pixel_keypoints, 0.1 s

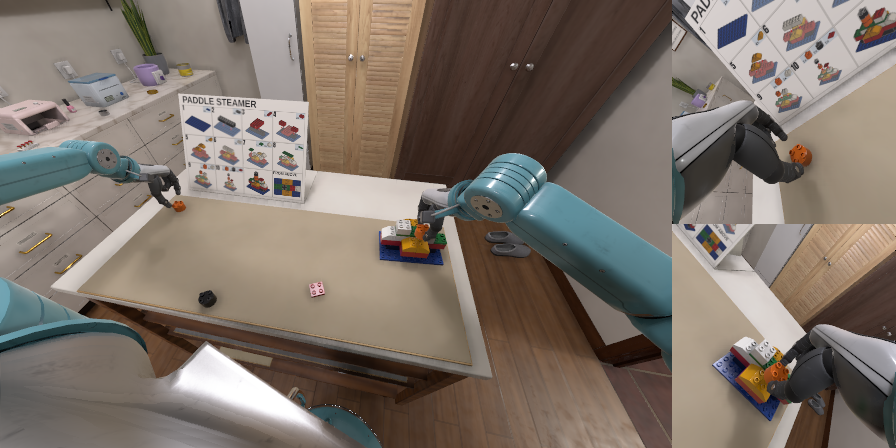R 200 12 506, -1 69 73, -2 -73 69, 14, tips 15 27 124, 16 67 125, 6 43 66. L -495 -81 679, 0 68 73, 1 73 -68, 27, tips 15 -18 124, 15 -76 125, 7 -44 74. Base. Head 27 47. Camera 497, 0 -68 -73

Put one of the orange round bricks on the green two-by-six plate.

R606434549589502551588492532t502522493i503477492m500500499 L313407500334466505340453496t500500500i500501500m500500500 B500500500 E499500
